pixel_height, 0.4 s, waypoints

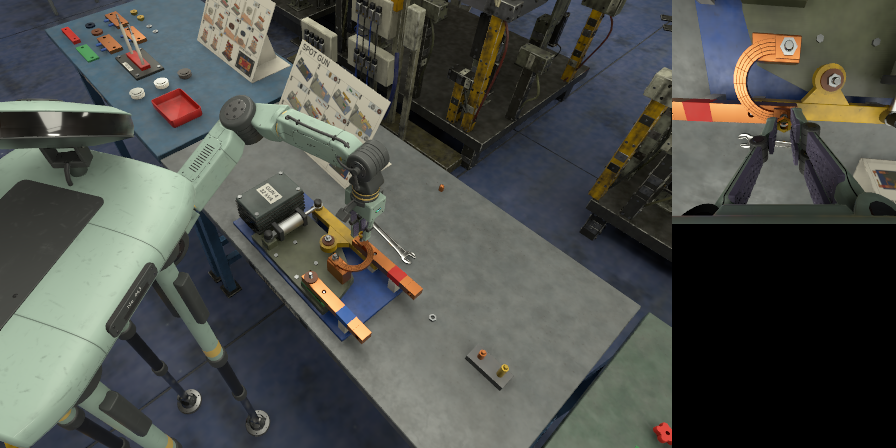R 69 882 671, 0 100 1, -69 0 72, 16. Base. Camera 1005, 0 79 62, 100 0 0

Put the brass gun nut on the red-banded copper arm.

R361233113500500500491 B500500500
